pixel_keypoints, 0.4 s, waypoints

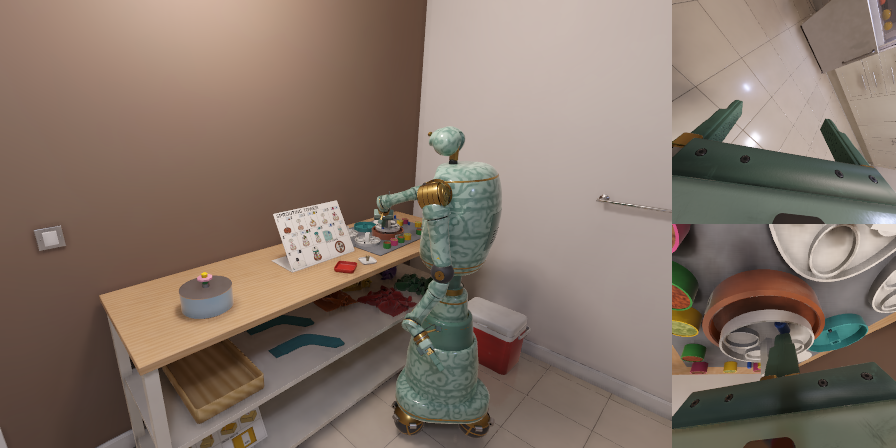R 286 5 2195, 7 62 78, -99 -3 11, 0. L 439 600 1516, 49 77 -41, -29 -31 -91, 110. Base. Camera 1621, 0 -95 -30

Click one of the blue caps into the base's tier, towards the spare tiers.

R546481501547500500544500500 L586673501603712501603709501 B500500500
